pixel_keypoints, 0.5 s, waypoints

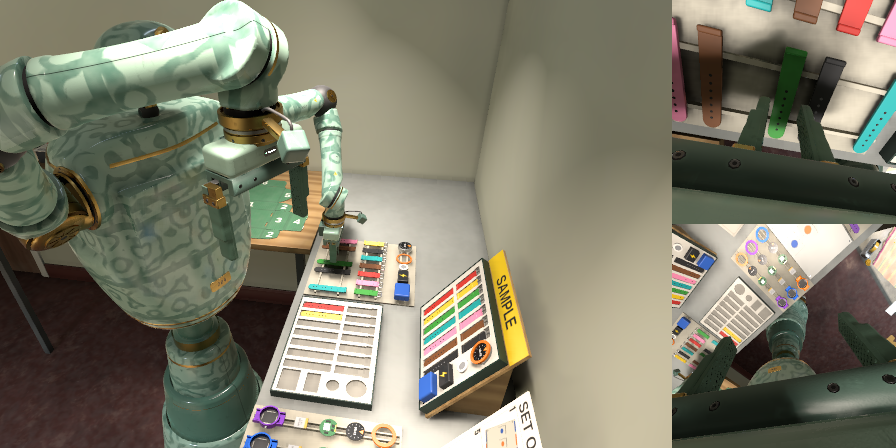R -87 3 549, 3 85 53, -64 43 -64, 110. L -5 97 1380, 1 84 55, -17 54 -82, 31. Base. Camera 885, -1 -84 -55

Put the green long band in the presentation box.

R418366500 L497505508496560508499544508 B500500500
